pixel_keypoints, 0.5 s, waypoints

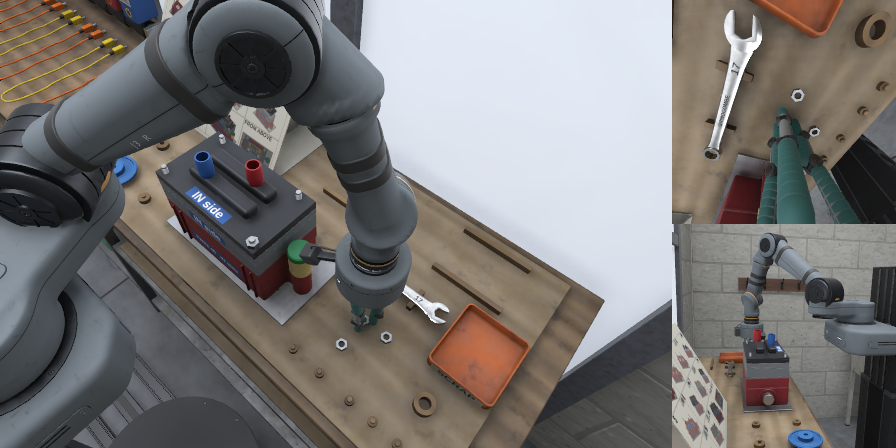R 47 157 733, -1 59 81, 43 73 -53, 16. Base. Camera 1560, 2 -59 -81

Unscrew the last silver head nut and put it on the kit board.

R532587499520620504534657494 B500500500
